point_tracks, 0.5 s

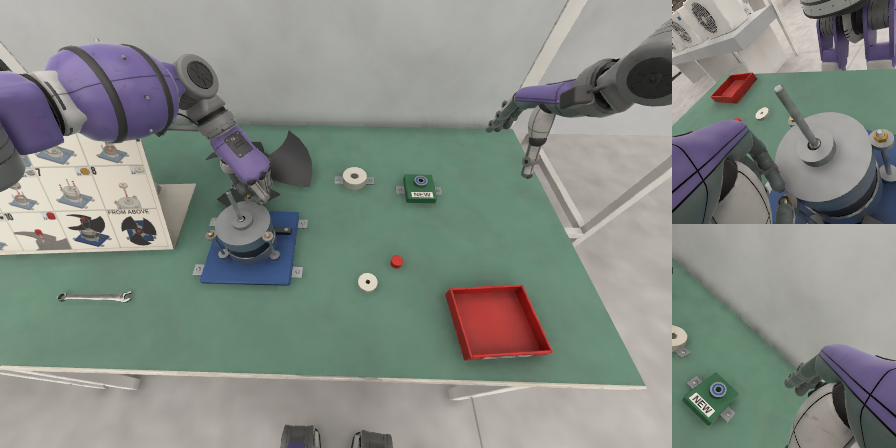R 301 -133 493, 0 57 82, -15 -81 56, 96, tips 15 -12 123, 21 106 124, 4 106 125, -13 107 122. L -173 -53 582, -7 58 81, -82 -50 29, 6, tips 17 -32 107, 18 -62 108, 6 -43 74, -10 -40 66. Base. Head 4 55. Camera 537, 0 -57 -82
0: (552.4, 77.2, 0.394)
1: (526.8, 169.6, 0.460)
2: (493.3, 125.3, 0.526)
3: (0.015, -0.012, 0.123)
4: (0.021, 0.106, 0.124)
5: (0.004, 0.106, 0.125)
6: (-0.013, 0.107, 0.122)
10: (237.8, 150.8, 0.485)
11: (245.6, 194.0, 0.586)
12: (254.8, 199.9, 0.578)
13: (0.017, -0.032, 0.107)
14: (0.018, -0.062, 0.108)
15: (0.006, -0.043, 0.074)
16: (-0.010, -0.040, 0.066)
base: (0.000, 0.000, 0.000)
head: (0.075, 0.961)

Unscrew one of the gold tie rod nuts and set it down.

0: (552.7, 77.0, 0.394)
1: (526.9, 169.5, 0.460)
2: (493.4, 125.2, 0.525)
10: (234.6, 155.1, 0.477)
11: (250.8, 193.0, 0.586)
12: (247.8, 203.0, 0.573)
15: (0.006, -0.044, 0.074)
